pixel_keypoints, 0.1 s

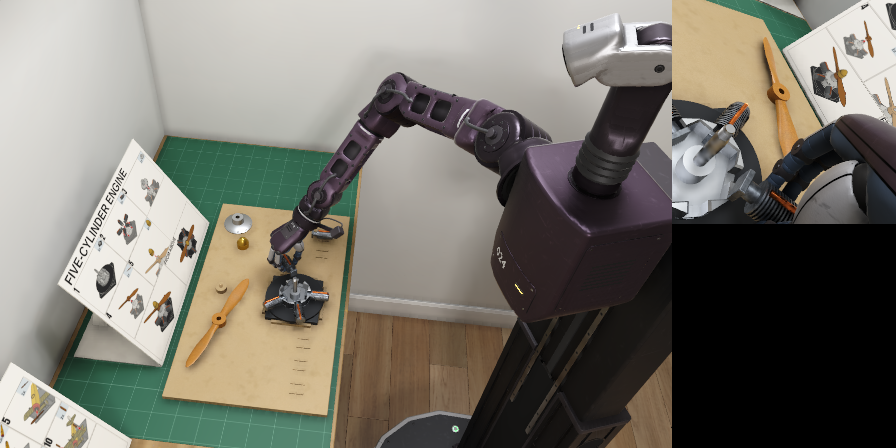R -112 92 1406, -5 68 73, -88 31 -35, 19, tips 12 21 105, 20 52 106, 5 53 105, -8 35 47, -18 35 42. Base. Camera 1179, 5 -68 -73

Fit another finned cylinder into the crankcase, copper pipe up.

R444514494449561494442569496t502517495i499490497m500493497r500499501l500500500 B500500500
